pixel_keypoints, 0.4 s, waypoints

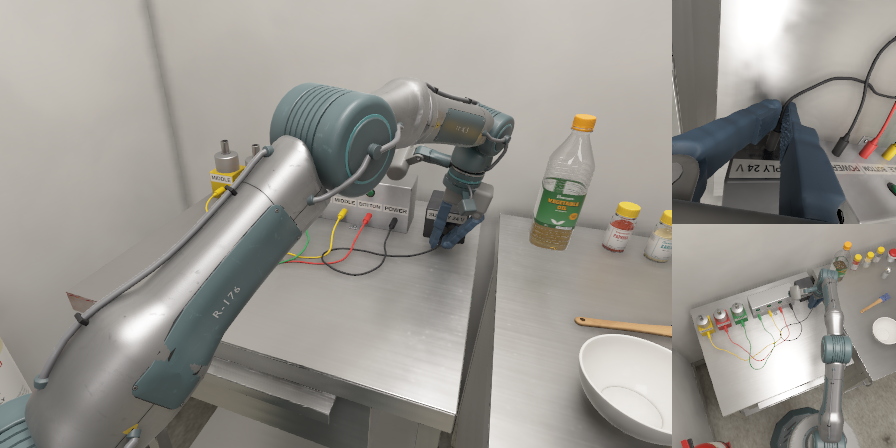R 212 37 839, -17 81 56, -92 -34 20, 6. Base. Camera 481, 0 -86 -50

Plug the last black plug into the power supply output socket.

R620452498609530497592521500
